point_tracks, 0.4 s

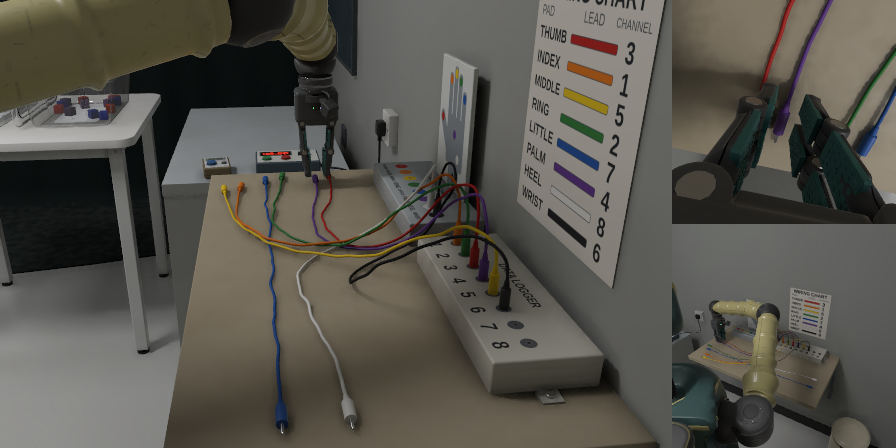R -38 -117 1268, 0 92 39, -100 4 -9, 23. Base. Camera 1219, 0 -92 -38
0: (314.9, 102.4, 1.222)
1: (326.8, 162.9, 1.270)
2: (304.7, 163.6, 1.266)
base: (0.000, 0.000, 0.000)

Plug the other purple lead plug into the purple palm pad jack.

0: (314.2, 114.5, 1.231)
1: (326.0, 174.2, 1.279)
2: (304.1, 174.9, 1.275)
